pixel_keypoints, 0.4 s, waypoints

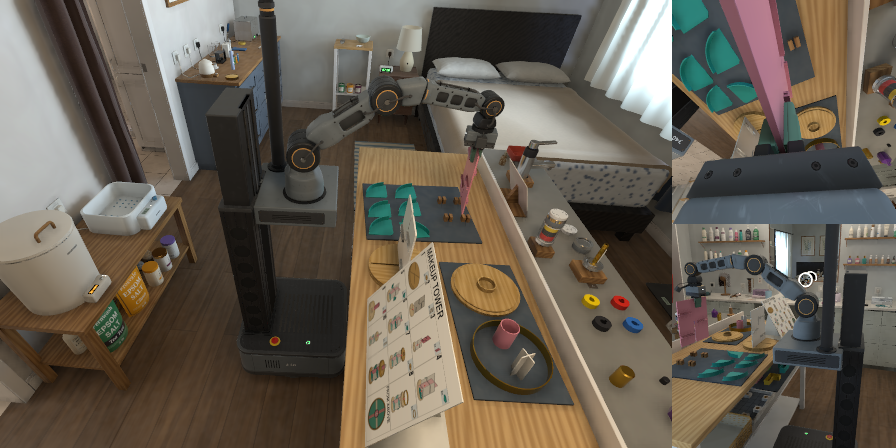R 485 -233 1244, 0 78 63, 97 15 -18, 5. Base. Camera 900, 3 -77 -64

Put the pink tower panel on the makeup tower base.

R638327392625382400629384397 B500500500
